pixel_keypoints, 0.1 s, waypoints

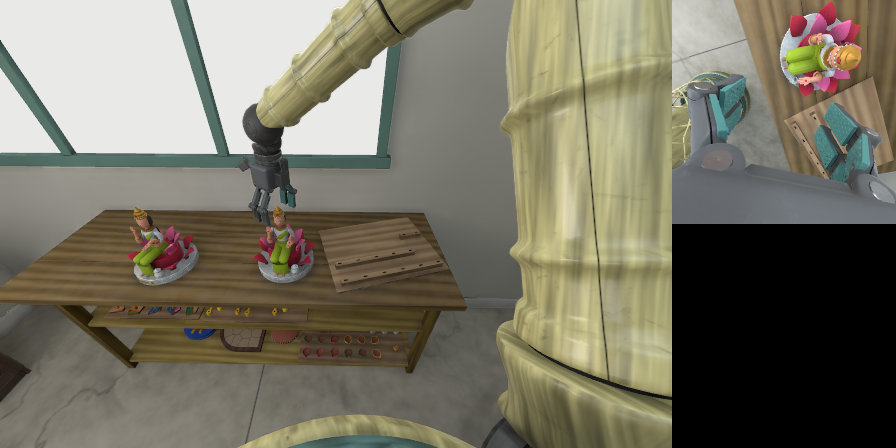R -167 -38 676, -4 78 63, 53 -51 67, 90. Base. Head -19 38. Camera 703, 0 -79 -61

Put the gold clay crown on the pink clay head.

done
